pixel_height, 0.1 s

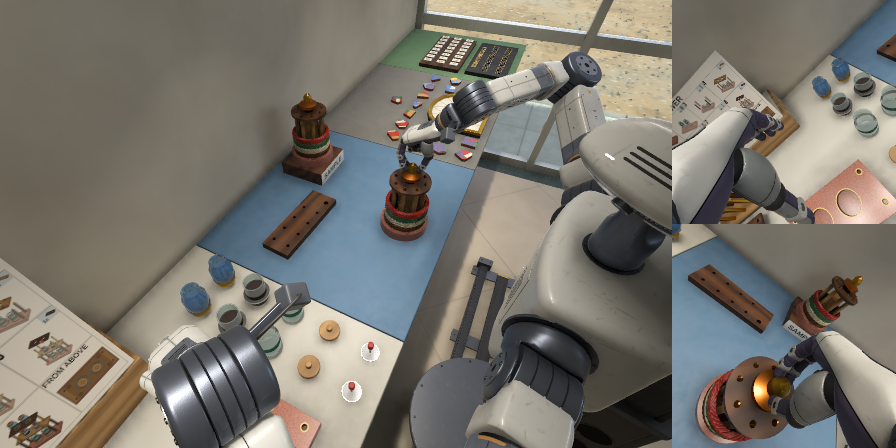R 182 574 716, 0 100 -1, -86 0 50, 18, tips 15 29 124, 23 62 125, 6 61 125, -10 40 60, -21 41 54. L -170 463 157, 0 100 0, 80 0 -60, 96, tips 15 12 123, 21 -106 124, 4 -106 125, -13 -107 122, -28 -104 102. Base. Camera 792, -2 74 67, 100 3 0

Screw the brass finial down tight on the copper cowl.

R411166217501561499485t502516495i499492498m500491496r500501497l500500498 L214377329 B500500500
